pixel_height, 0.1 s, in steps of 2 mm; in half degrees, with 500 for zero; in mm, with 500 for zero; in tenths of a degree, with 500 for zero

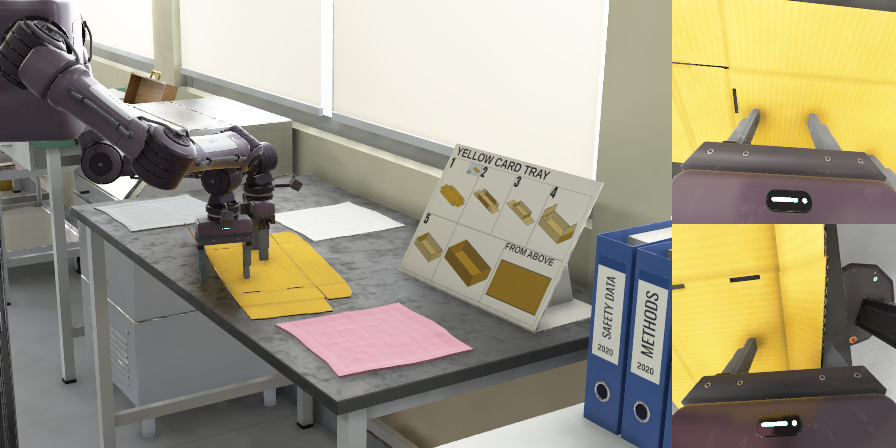R -228 706 2069, 1 100 0, -96 1 -29, 80. L -168 708 2245, 0 100 0, 30 0 -96, 70. Base. Camera 1523, 0 28 96, 100 0 0

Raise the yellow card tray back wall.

R224267416500499502500 L258251405500500500500 B500500500
